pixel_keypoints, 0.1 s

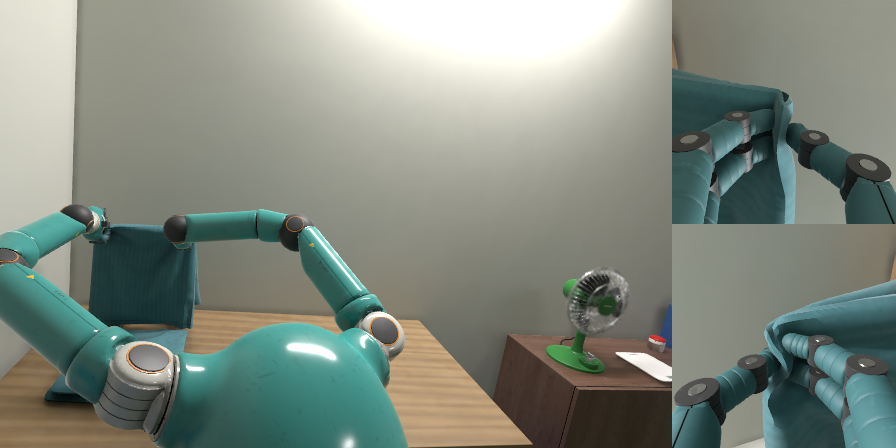R -455 34 1298, -26 9 96, -6 99 -10, 0, tips 0 -9 145, 12 7 146, -12 7 145. L -674 7 1242, -25 8 97, 7 -99 10, 4, tips 0 8 146, 12 -13 145, -12 -12 145. Base. Camera 669, 14 -97 -18

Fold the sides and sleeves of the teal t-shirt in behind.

R346516488349516489349526489t500523488i500484492m500486494 L254502488267505488266512489t500477487i500515494m500516493 B500500500
